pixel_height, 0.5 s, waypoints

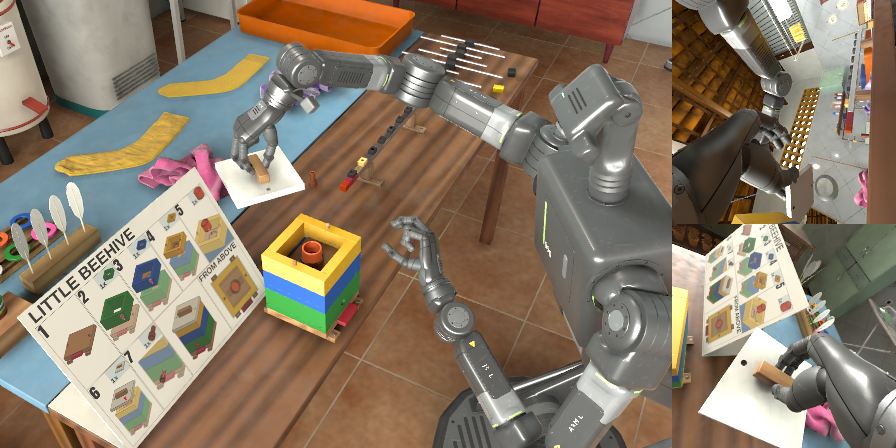R -159 825 1106, 0 100 0, -91 0 -41, 16, tips 15 32 124, 24 63 125, 6 63 125, -10 43 56, -22 42 51. L 122 948 1022, -82 0 57, -44 65 -63, 34, tips 15 -22 124, 24 -71 126, 7 -71 126, -10 -40 66, -22 -39 60. Base. Camera 1050, 0 67 75, 100 0 0

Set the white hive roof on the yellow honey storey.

R270162273500544500485t504530487i497485494m499487494r500499500l500500500 L393236102500500500501t500501500i500499500m500499500r500500500l501500500 B500500500
